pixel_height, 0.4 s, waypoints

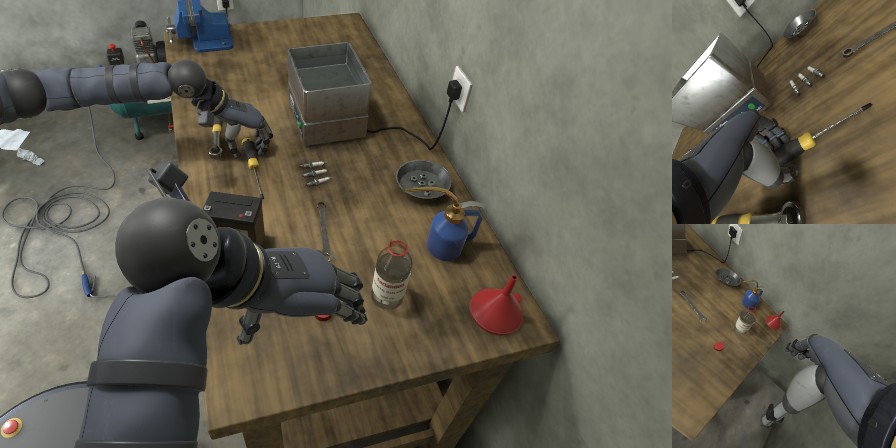R -23 493 289, 0 100 0, 90 0 44, 96, tips 15 -12 123, 21 106 124, 4 106 125, -13 107 122, -28 104 102. L -164 774 876, 0 100 -1, -95 0 -30, 37, tips 15 -20 125, 21 -71 126, 4 -72 125, -12 -72 122, -27 -73 109. Camera 791, 3 76 65, 100 -4 0

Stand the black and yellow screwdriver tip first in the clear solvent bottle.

R295314298 L249151015500500500474t500492500i500510500m500508500r500508500l500508500
